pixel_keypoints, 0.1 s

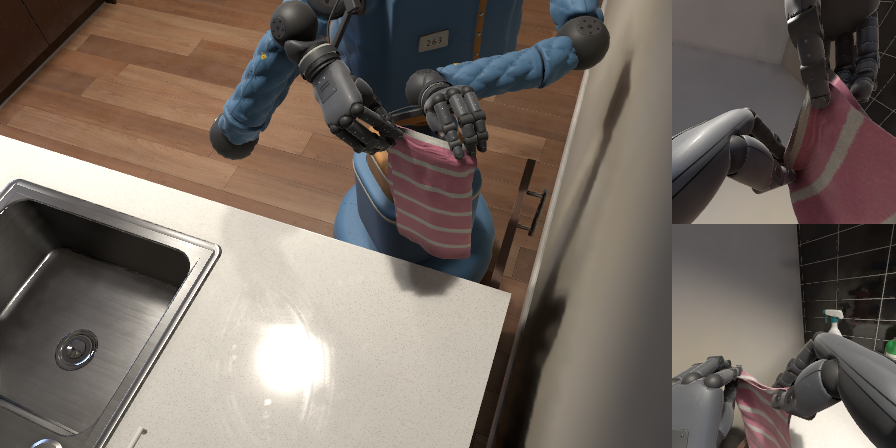R 83 -134 841, 76 52 39, -12 70 -70, 0, tips 15 35 124, 24 49 124, 6 48 125, -13 48 120. L 183 -107 821, 25 87 -42, 8 41 91, 0, tips 15 -36 125, 24 -50 125, 6 -51 125, -13 -48 121. Camera 1817, -8 -56 -82

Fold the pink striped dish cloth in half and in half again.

R494298511554364511554376511t502516495i499494497m500496498r500499500 L597301509623400510624390510t503485495i499509497m500503498r500500500
